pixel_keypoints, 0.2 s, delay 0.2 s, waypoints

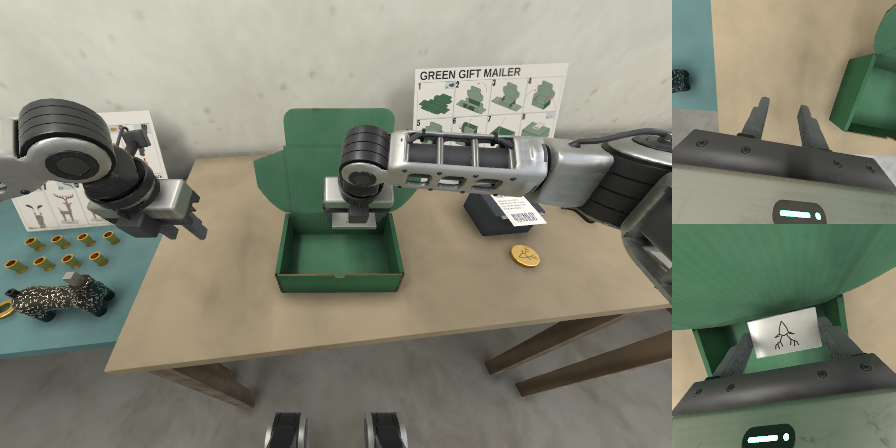R 37 -17 519, 0 33 94, 100 0 0, 89. L -257 13 431, 0 44 90, 100 0 -1, 40. Base. Head 0 49. Camera 485, 0 -66 -75

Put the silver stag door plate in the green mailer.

R519495642494522613537522611 L300452500 B500500500
